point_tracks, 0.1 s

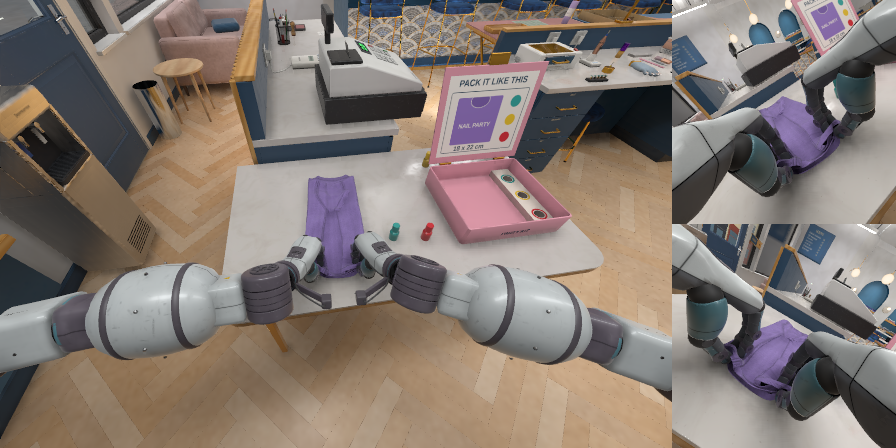R 65 110 693, -15 47 87, -23 -87 43, 6, tips 22 47 151, 30 72 154, 6 75 154. L -54 117 688, 13 45 88, -13 89 -44, 5, tips 23 -48 151, 30 -72 153, 6 -75 153. Base. Head -5 50. Camera 623, 0 -64 -77
0: (371.1, 246.3, 0.588)
1: (360.3, 268.2, 0.687)
2: (357.7, 259.1, 0.698)
3: (0.022, 0.047, 0.151)
4: (0.030, 0.072, 0.154)
5: (0.006, 0.075, 0.154)
10: (304.6, 250.5, 0.582)
11: (314.2, 271.2, 0.682)
12: (315.8, 262.1, 0.693)
13: (0.023, -0.048, 0.151)
14: (0.030, -0.072, 0.153)
15: (0.006, -0.075, 0.153)
base: (0.000, 0.000, 0.000)
head: (-0.087, 0.874)

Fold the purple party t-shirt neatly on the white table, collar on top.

0: (370.9, 246.4, 0.590)
1: (360.0, 267.2, 0.690)
2: (358.0, 260.2, 0.699)
3: (0.022, 0.051, 0.150)
4: (0.030, 0.069, 0.152)
5: (0.006, 0.071, 0.153)
10: (304.5, 250.6, 0.583)
11: (314.3, 270.2, 0.685)
12: (315.5, 263.0, 0.693)
13: (0.023, -0.052, 0.150)
14: (0.030, -0.068, 0.153)
15: (0.006, -0.071, 0.154)
head: (-0.086, 0.874)
